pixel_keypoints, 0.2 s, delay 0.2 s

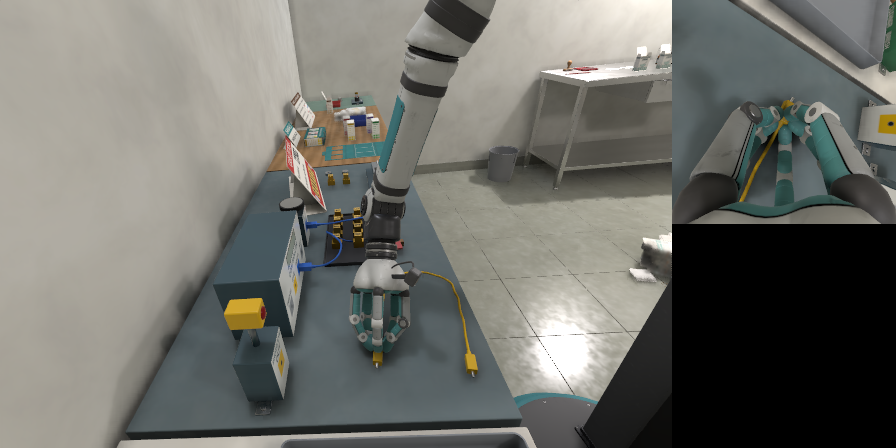R 77 214 566, -6 98 -19, -87 4 50, 12, tips 0 -14 146, 13 -4 146, 8 11 146, -7 13 146, -13 -6 146. Camera 503, -10 -85 -52

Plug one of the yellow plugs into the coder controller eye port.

R543569492546671497536668487t500504498i496501498m497496498r502494498l505503498
